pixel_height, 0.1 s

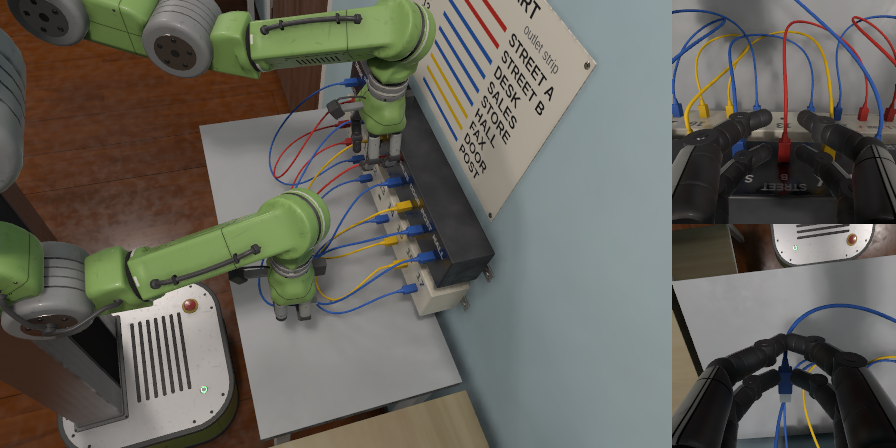R -4 788 342, -1 100 0, -20 0 98, 0, tips 18 -2 146, 18 7 146, -18 12 146, -18 -11 145. L 126 666 580, 0 100 0, -28 0 96, 21, tips 19 19 146, 18 -18 147, -18 -19 147, -18 18 147. Base. Camera 925, 8 84 54, 100 -10 0

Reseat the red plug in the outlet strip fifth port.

R288302137500500500500t500530478i500457466m500458470r500541470 L372156244501499499499t500500499i500500500m500500500r500500500 B500500500
